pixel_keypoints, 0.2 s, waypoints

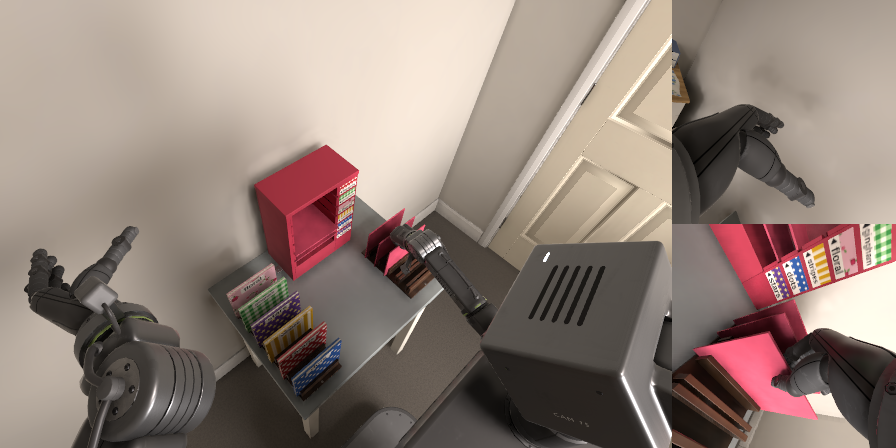R 209 66 1158, 28 33 90, -66 -61 43, 0, tips 13 33 105, 22 44 106, 6 45 105, -8 34 49, -17 32 46. L -272 25 401, -20 -71 68, 96 -28 -1, 81, tips 13 10 103, 18 -89 104, 3 -89 105, -11 -90 102, -24 -88 86. Base. Camera 1076, 4 -60 -80

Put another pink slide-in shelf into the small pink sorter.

R560510495t502523489i496489496m499491495r500499500l500501500 L215687500 B500500500
